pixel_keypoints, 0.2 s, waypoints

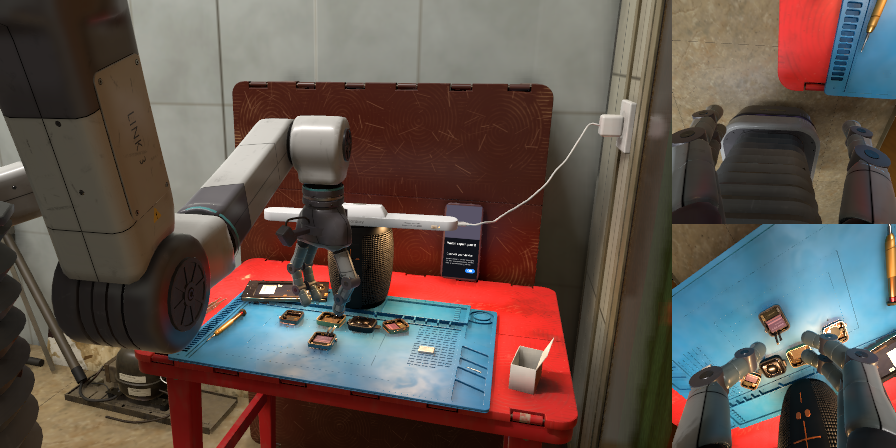R -18 113 859, 0 96 29, -74 -19 64, 39, tips 0 -29 146, 12 27 147, -12 27 147. L -305 139 796, 0 96 28, 96 8 -27, 126, tips 0 75 145, 12 -74 147, -12 -74 147. Camera 419, 0 -96 -28

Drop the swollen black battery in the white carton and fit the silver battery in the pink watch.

R509499488522624480498602496t500501500i500500500m500500500 L273525500
